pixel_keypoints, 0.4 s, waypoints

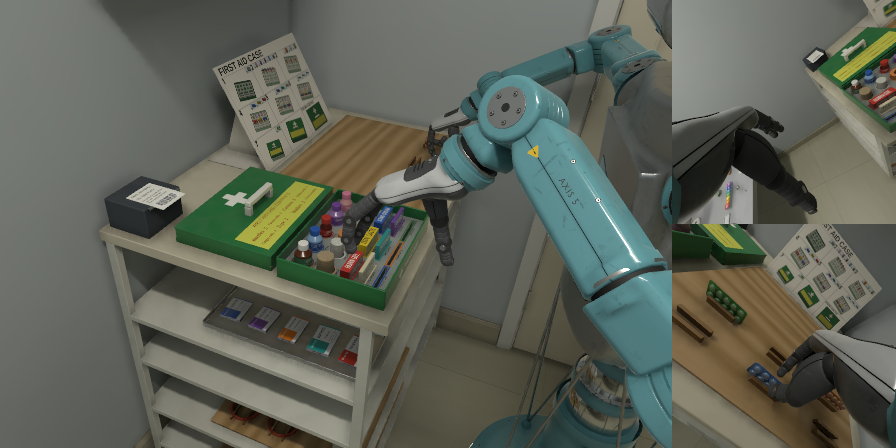R 282 -189 1442, -4 83 55, -91 -25 32, 6, tips 15 31 124, 16 62 126, 6 44 75. L 80 30 663, -4 83 55, 97 18 -19, 96, tips 15 12 123, 21 -106 124, 4 -106 125. Base. Camera 680, 4 -83 -55

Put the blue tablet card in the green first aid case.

R609337503605400504598398502t500503500i500498500m500500500 L574406500 B500500500
